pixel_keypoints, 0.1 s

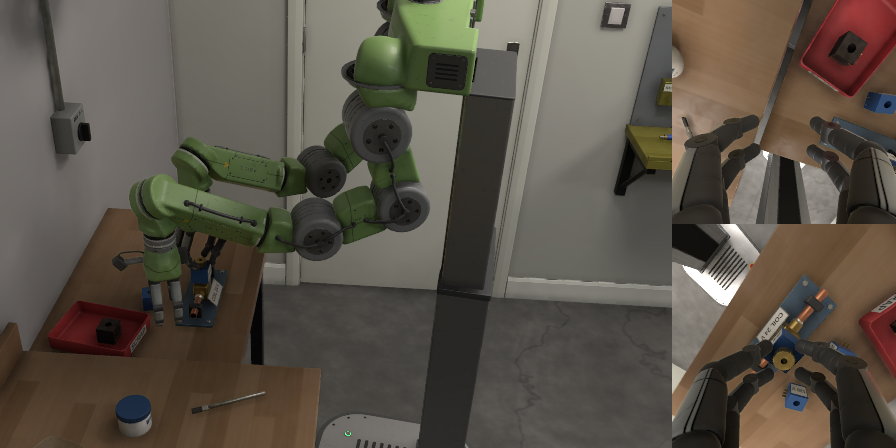R -306 77 1838, -4 85 53, -79 30 -53, 24, tips 19 -20 146, 18 20 146, -18 20 147, -18 -20 147. L -338 166 1620, -4 85 53, -29 -52 80, 56, tips 18 36 146, 18 -36 147, -18 -36 146, -18 36 146. Base. Camera 1164, 4 -85 -53

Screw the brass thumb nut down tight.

R362482500371541504359558496t500500500i500500500m500500500r500499500 L326549500328605501333641498t500501500i500500500m500500500r500501500 B500500500
